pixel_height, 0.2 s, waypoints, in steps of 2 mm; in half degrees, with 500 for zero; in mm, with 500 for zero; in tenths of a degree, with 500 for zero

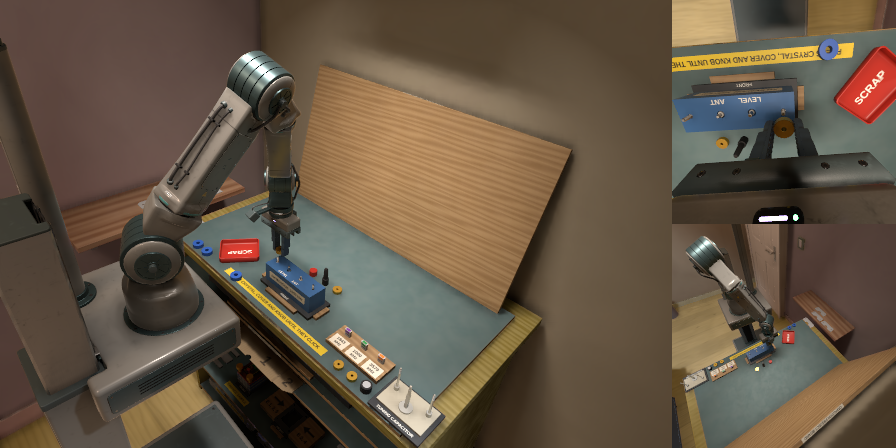R -104 764 1000, 0 100 0, -72 0 70, 26. Base. Camera 1700, 4 56 83, 100 -7 0

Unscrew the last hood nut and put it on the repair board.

R287244469500556500474 B500500500
